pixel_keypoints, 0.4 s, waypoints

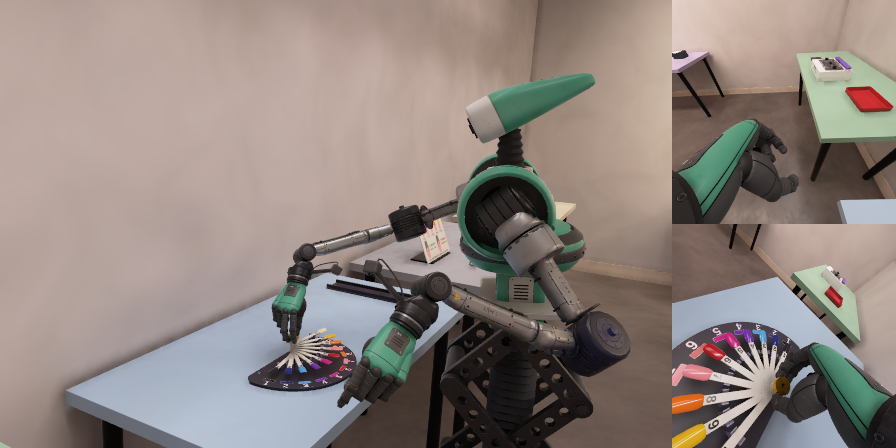R -112 296 1538, -2 98 21, -33 19 -92, 21, tips 15 29 124, 24 64 125, 6 64 125, -10 40 61, -21 40 55. L 18 274 942, -56 78 29, 22 -21 95, 21, tips 15 -22 124, 15 -72 125, 7 -44 74, -9 -40 66, -21 -39 60. Base. Camera 677, 4 -98 -20

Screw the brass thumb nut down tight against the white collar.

R459602500462663492453667507t502512497i499495499m500494498r500500497l500501497 L553670500512739502507759497t500500500m500500500r500500500l500500500 B500500500
